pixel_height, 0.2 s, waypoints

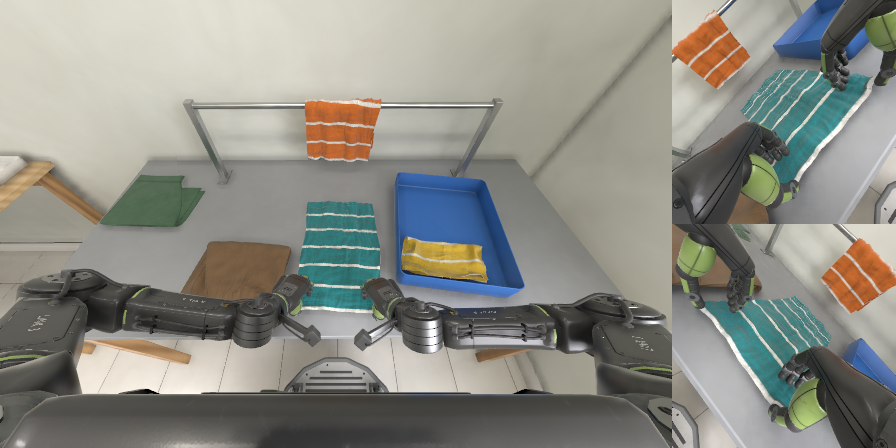R 94 615 204, -3 100 4, -33 -5 94, 38, tips 15 21 124, 21 73 125, 4 73 125, -13 74 122, -28 76 109. L -90 613 213, 2 100 6, -35 6 -94, 37, tips 15 -21 124, 21 -73 125, 4 -73 125, -12 -74 122, -28 -76 109. Base. Head 0 52. Camera 651, 0 79 61, 100 0 0

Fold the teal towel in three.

R370305029t500500500i500500500m500501500r500500500l500500500 L302302029500500500499t500500500i500500500m500500500r500500500l500500500 B500500500
